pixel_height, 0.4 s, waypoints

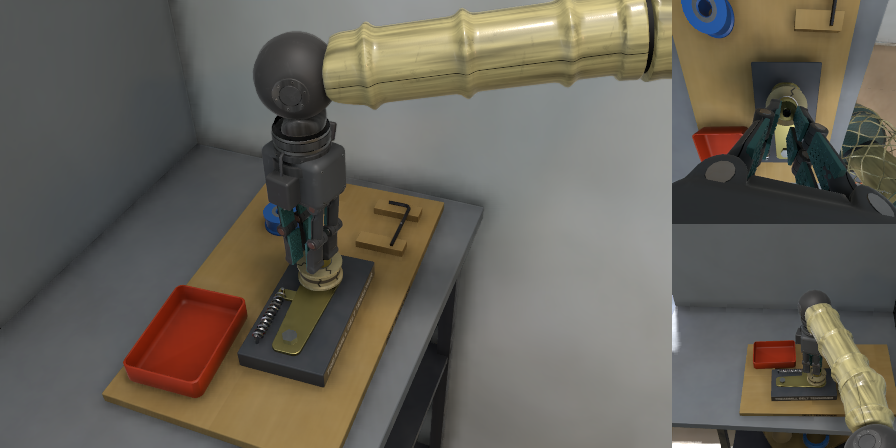R -55 548 619, 0 100 0, 81 0 -59, 19. Camera 660, -3 64 77, 100 5 0

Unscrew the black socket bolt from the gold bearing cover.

R308240113500601500500
